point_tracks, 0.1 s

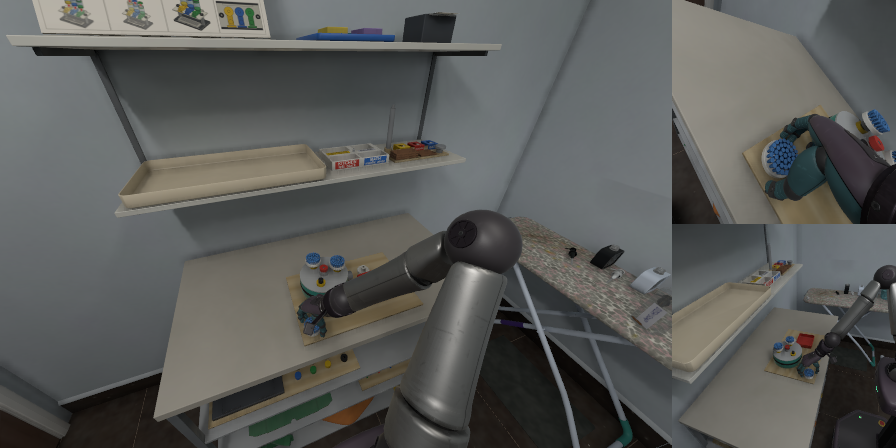R -73 323 776, 0 83 56, -75 -37 55, 69, tips 15 5 124, 24 88 125, 6 89 125, -10 40 66, -21 39 59. Base. Camera 741, 0 -82 -57
0: (309.9, 299.8, 0.709)
1: (322.0, 333.0, 0.751)
2: (302.5, 316.4, 0.800)
3: (0.015, 0.005, 0.124)
4: (0.024, 0.088, 0.125)
5: (0.006, 0.089, 0.125)
6: (-0.010, 0.040, 0.066)
7: (-0.021, 0.039, 0.059)
base: (0.000, 0.000, 0.000)

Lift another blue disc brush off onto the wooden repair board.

0: (309.3, 291.8, 0.691)
1: (321.7, 326.3, 0.734)
2: (301.9, 309.7, 0.782)
3: (0.015, 0.004, 0.124)
5: (0.006, 0.088, 0.125)
